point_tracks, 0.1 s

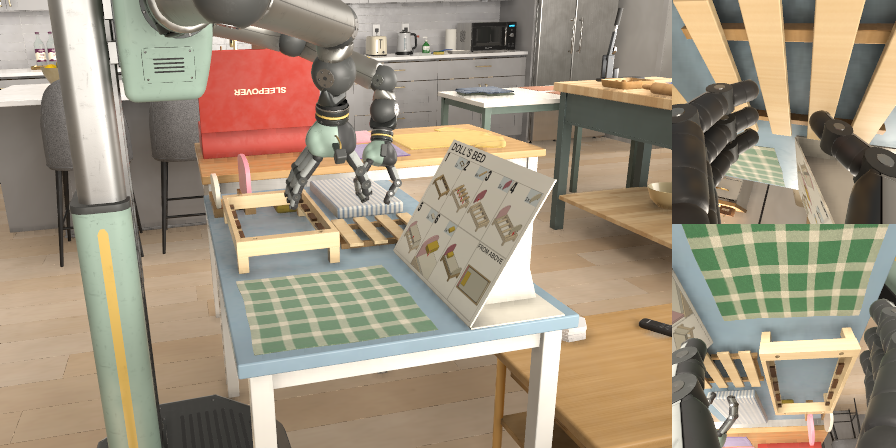R -13 -61 1195, -4 84 53, -96 11 -24, 126, tips 0 -75 145, 23 74 147, 0 74 147, -23 74 147. L 105 -71 1654, -10 99 -8, 99 11 12, 41, tips 0 30 145, 23 -29 147, 0 -29 147, -23 -29 147. Base. Camera 534, -3 -95 -31
0: (330.5, 132.6, 1.131)
1: (364.9, 187.2, 1.212)
2: (290.5, 194.6, 1.177)
3: (0.000, -0.075, 0.145)
4: (0.023, 0.074, 0.147)
5: (0.000, 0.074, 0.147)
6: (-0.023, 0.074, 0.147)
10: (379.3, 151.0, 1.664)
11: (386.3, 197.2, 1.658)
12: (363.5, 194.5, 1.651)
13: (0.000, 0.030, 0.145)
14: (0.023, -0.029, 0.147)
15: (0.000, -0.029, 0.147)
16: (-0.023, -0.029, 0.147)
base: (0.000, 0.000, 0.000)

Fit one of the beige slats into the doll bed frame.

0: (330.5, 132.6, 1.130)
1: (365.0, 187.2, 1.212)
2: (290.5, 194.6, 1.177)
10: (389.2, 148.4, 1.642)
11: (396.2, 195.3, 1.650)
12: (373.3, 193.1, 1.640)
